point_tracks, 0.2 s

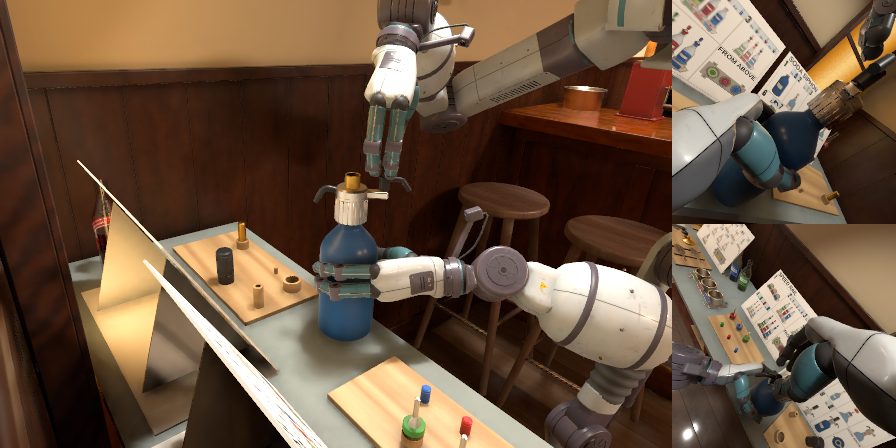R 78 -95 684, -7 91 41, -33 37 -87, 22, tips 21 37 153, 33 79 154, 9 80 154. L 14 66 772, -76 -12 64, 65 -28 71, 84, tips 22 -8 153, 30 -111 155, 7 -112 155. Base. Camera 498, 3 -91 -40
0: (396.2, 79.6, 0.634)
1: (389.0, 157.7, 0.702)
2: (382.7, 164.4, 0.665)
3: (0.021, 0.037, 0.153)
4: (0.033, 0.079, 0.154)
5: (0.009, 0.080, 0.154)
10: (402.4, 275.0, 0.695)
11: (361.4, 251.6, 0.809)
12: (323.4, 271.9, 0.735)
13: (0.022, -0.008, 0.153)
14: (0.030, -0.111, 0.155)
15: (0.007, -0.112, 0.155)
base: (0.000, 0.000, 0.000)

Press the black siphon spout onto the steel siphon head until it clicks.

0: (391.4, 76.5, 0.621)
1: (386.9, 156.4, 0.689)
2: (380.4, 163.5, 0.653)
4: (0.034, 0.079, 0.154)
10: (402.3, 276.2, 0.695)
11: (358.9, 253.9, 0.804)
12: (326.4, 272.0, 0.741)
13: (0.025, -0.043, 0.150)
14: (0.029, -0.089, 0.155)
15: (0.006, -0.100, 0.153)
